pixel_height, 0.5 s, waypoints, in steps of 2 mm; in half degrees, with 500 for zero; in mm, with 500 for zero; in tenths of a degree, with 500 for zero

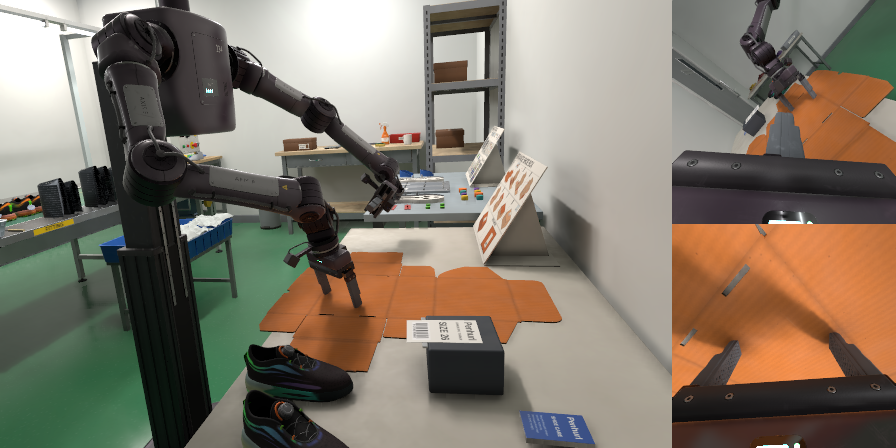R -16 407 975, 21 96 16, -62 0 78, 104. L 85 270 1295, -40 6 -92, -54 79 29, 0. Base. Camera 1224, -2 23 97, 100 7 0

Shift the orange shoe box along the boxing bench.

R323293406500498501501 L370207476500500500501 B500500500
